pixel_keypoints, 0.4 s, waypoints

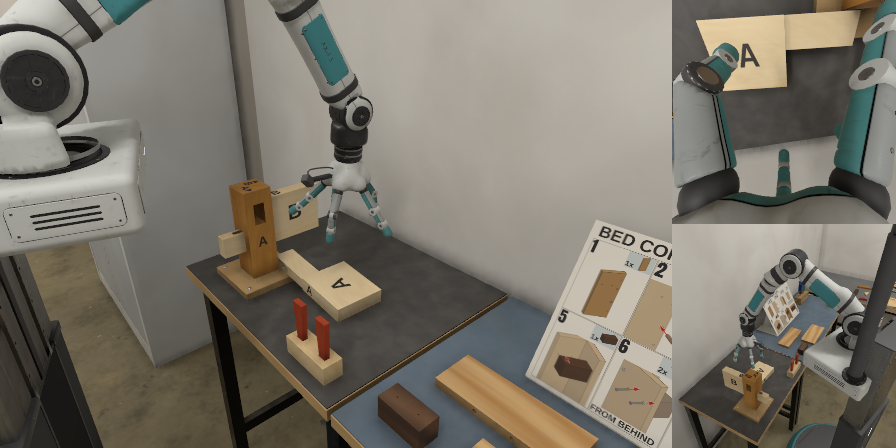R 18 -11 1078, -5 86 51, 36 -46 81, 149, tips 0 -84 147, 112 -36 130, 48 66 147, -48 66 147, -113 -37 129. Base. Camera 1434, -4 -90 -44

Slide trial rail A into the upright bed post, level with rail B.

R506480488473571508531528474t500499500i502500498m501502500r498502500l500500500 B500500500
